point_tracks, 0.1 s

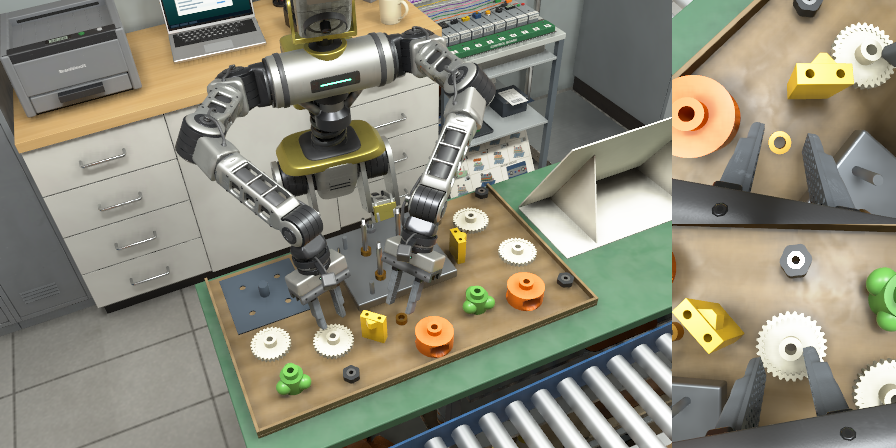R -10 178 1289, 25 84 49, -79 46 -40, 35. L 129 155 1318, -21 92 33, -78 -36 52, 35. Base. Camera 1065, -9 -74 -66
0: (313.5, 265.1, 1.231)
1: (340.9, 307.9, 1.300)
2: (318.5, 322.6, 1.278)
10: (415.0, 246.3, 1.279)
11: (388.5, 295.7, 1.333)
12: (411.7, 307.5, 1.304)
base: (0.000, 0.000, 0.000)

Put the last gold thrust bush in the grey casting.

0: (313.7, 269.5, 1.231)
1: (340.4, 312.6, 1.300)
2: (317.6, 326.9, 1.278)
10: (415.0, 246.1, 1.279)
11: (388.5, 295.5, 1.333)
12: (411.7, 307.3, 1.304)
